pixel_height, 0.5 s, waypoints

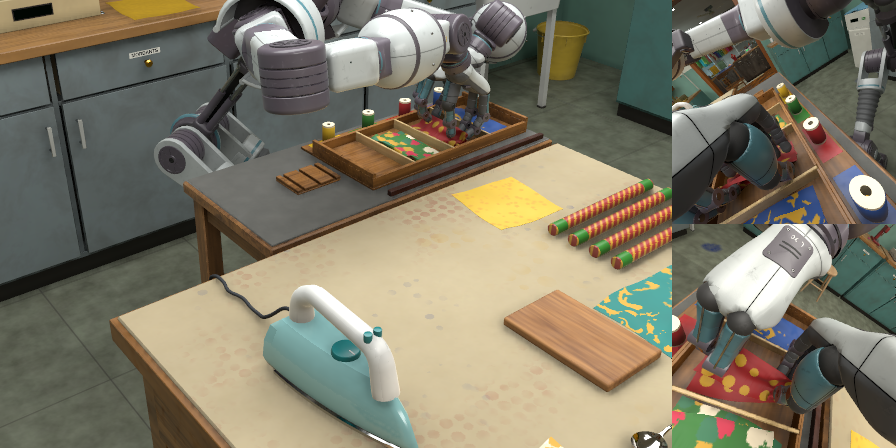R 277 769 1713, -15 98 -9, 83 17 53, 16, tips 22 40 153, 30 76 154, 6 76 154. L 224 768 1811, -20 98 -4, 82 19 54, 16, tips 22 -40 153, 30 -76 154, 6 -76 154. Base. Camera 808, 0 51 86, 100 0 0

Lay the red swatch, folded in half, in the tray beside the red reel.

R459126041503499495501t500500500i500500501m500500500 L430108044504499495501t500501500i500499500m500500500 B500500500
